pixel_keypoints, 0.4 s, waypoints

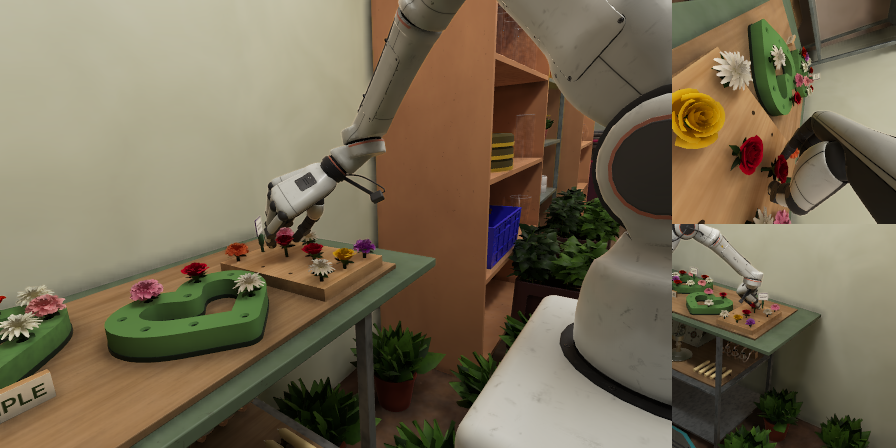R -120 35 876, -33 66 67, -80 19 -57, 25, tips 22 35 176, 22 99 177, 9 62 97, -14 58 87, -30 57 78. Base. Camera 318, -6 -97 -24

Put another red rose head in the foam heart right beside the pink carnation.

R440443417433499421421503430t500511498i501491498m500500493r499501494l499502495 B500500500
